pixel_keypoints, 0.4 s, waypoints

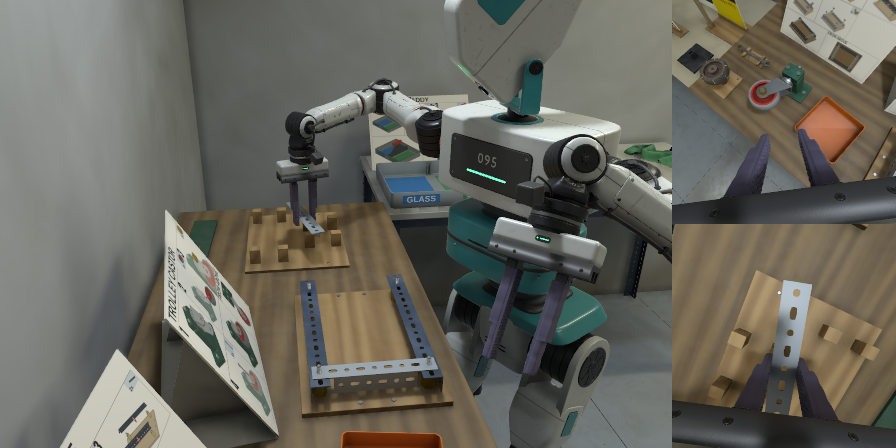R -85 -13 1591, 2 91 41, -93 16 -33, 35. L 221 167 743, -31 95 0, -77 -25 59, 43. Base. Camera 728, -2 -91 -41

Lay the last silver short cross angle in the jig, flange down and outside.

R469448437474512438468516440 L702560500 B500500500
